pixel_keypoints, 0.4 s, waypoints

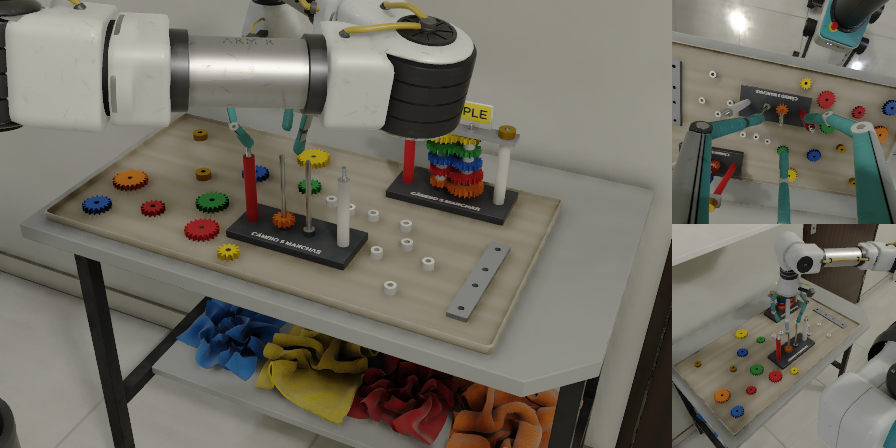R -83 -126 1203, 0 83 56, -71 -39 58, 69, tips 0 -41 199, 36 21 199, -35 20 199. Base. Camera 739, 0 -83 -55

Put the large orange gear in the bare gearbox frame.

R384212528411343526370314527t500500500i501500500m499500500 B500500500
